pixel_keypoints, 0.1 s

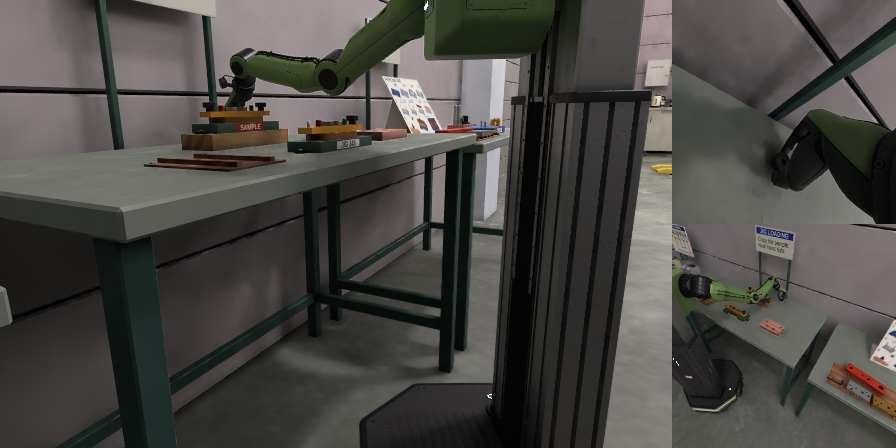R -290 -275 1406, 19 91 36, -64 -17 75, 14, tips 15 26 124, 15 68 126, 6 43 74, -10 40 66. Base. Camera 944, -2 -97 -24

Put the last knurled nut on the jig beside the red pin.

R394305500406365504403364496t499503499i501495499m500500500r500500500 B500500500
